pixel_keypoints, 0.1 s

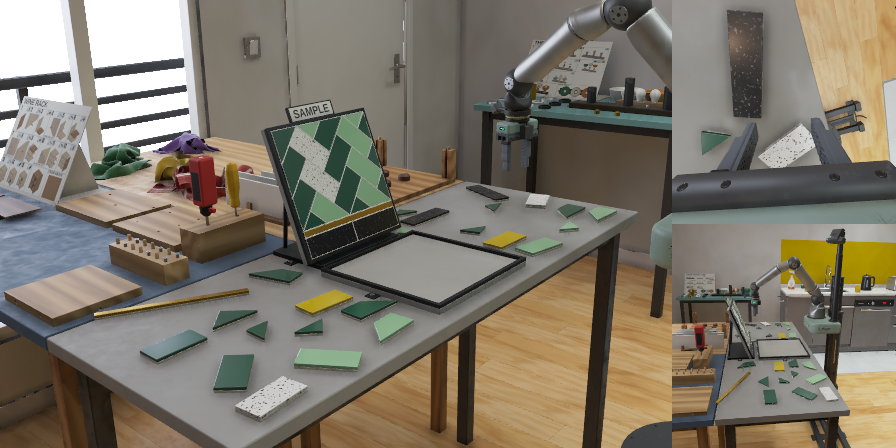R 492 -163 2033, 4 95 31, 84 -20 51, 59. Base. Camera 581, -3 -95 -31

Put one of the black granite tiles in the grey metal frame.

R665362509653428511675423509
